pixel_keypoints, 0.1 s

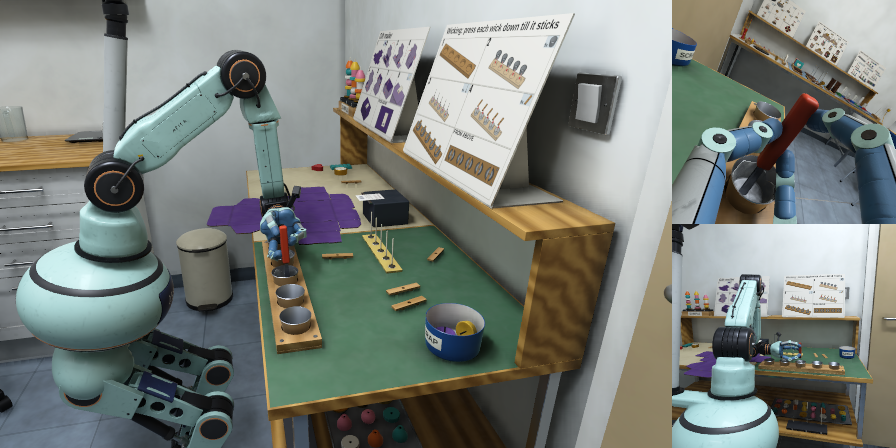R -110 38 962, 21 33 -92, -98 9 -19, 29, tips 0 -10 146, 24 16 148, -24 15 147. Base. Camera 503, -1 -93 -38

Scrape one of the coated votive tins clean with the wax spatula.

R445499499459524498443527501t500518489i501494497m502496498 B500500500
